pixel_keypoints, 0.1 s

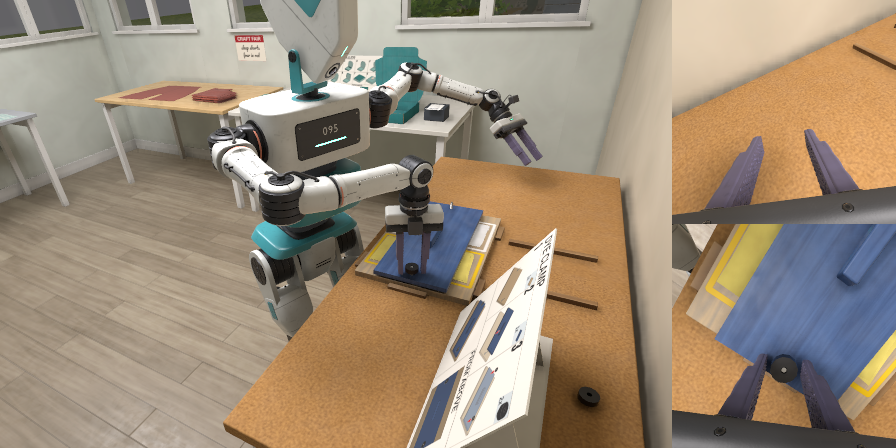R 189 108 1032, 6 86 50, 100 -3 -7, 46. L 673 -224 1421, 48 85 -23, -81 34 -47, 55. Base. Camera 679, -6 -86 -50

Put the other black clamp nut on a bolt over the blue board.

R576497495 B500500500
